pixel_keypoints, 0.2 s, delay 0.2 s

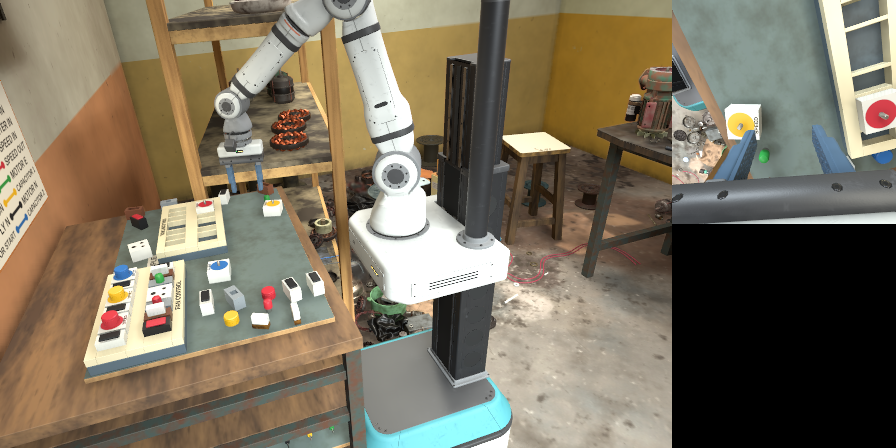R -238 -101 1213, 7 88 47, -100 9 -3, 60. Base. Camera 566, -7 -88 -47

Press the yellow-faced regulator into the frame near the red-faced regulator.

R426385510448446506419449513 B500500500
